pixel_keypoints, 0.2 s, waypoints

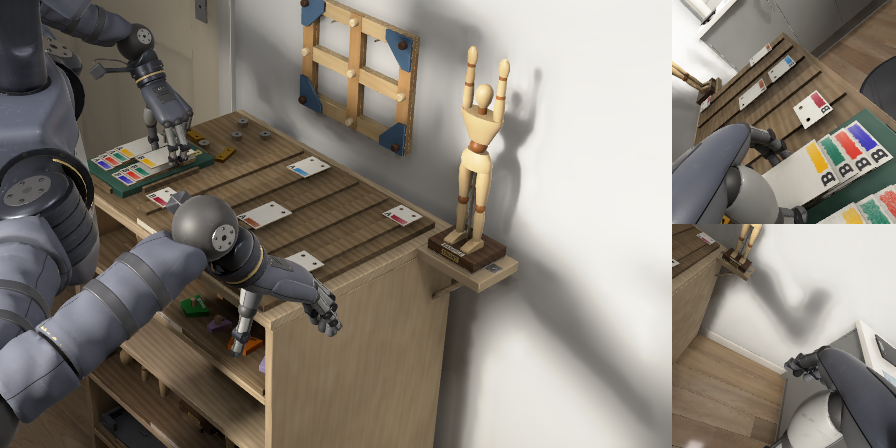R -71 136 1395, -3 85 53, 84 -26 48, 96, tips 15 -12 123, 21 106 124, 4 106 125, -13 107 122, -28 104 102. L -335 -139 2201, -3 85 53, -68 -41 61, 51, tips 15 -14 125, 24 -80 125, 6 -80 125, -10 -42 56, -22 -42 51. Base. Camera 1109, 4 -85 -53

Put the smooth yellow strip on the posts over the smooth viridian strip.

R443541500 L327316502321391500338407504t501487499i500507499m500506499r500500500l501501501 B500500500
